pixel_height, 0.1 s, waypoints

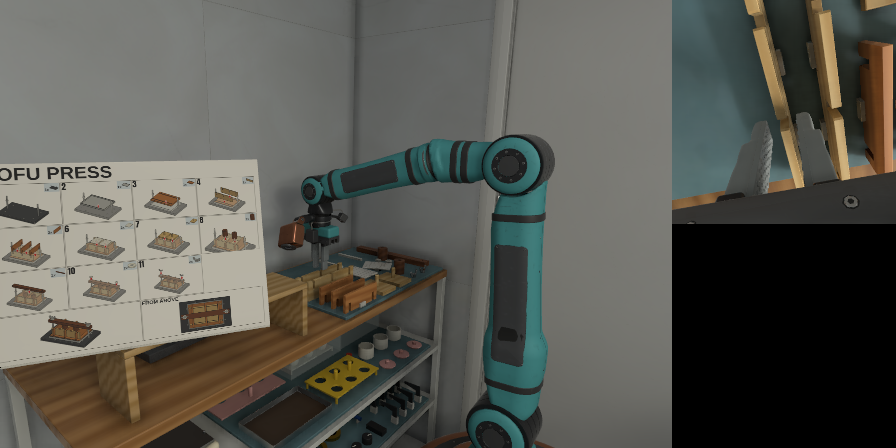R -43 406 1246, 1 100 0, 77 -1 -64, 22. Base. Camera 489, 0 22 98, 100 -1 0

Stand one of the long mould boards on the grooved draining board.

R319274051500500500500 B500500500
